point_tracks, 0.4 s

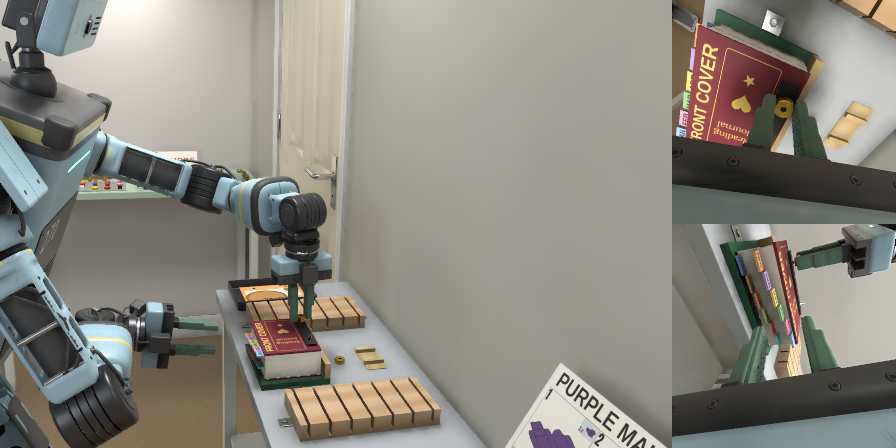R -236 214 1383, 95 10 31, 17 -96 -22, 36. L -70 178 1466, -3 96 27, 90 -9 43, 19. Base. Camera 665, 4 -96 -27
0: (143.4, 333.7, 1.346)
1: (207.0, 350.9, 1.389)
2: (211.1, 323.1, 1.377)
10: (300.8, 255.0, 1.433)
11: (308.5, 311.0, 1.474)
12: (290.6, 313.8, 1.457)
base: (0.000, 0.000, 0.000)

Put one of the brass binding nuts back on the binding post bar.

0: (143.5, 333.8, 1.346)
1: (207.2, 351.0, 1.389)
2: (211.3, 323.2, 1.377)
10: (301.0, 256.1, 1.433)
11: (304.5, 314.1, 1.463)
12: (294.7, 313.0, 1.467)
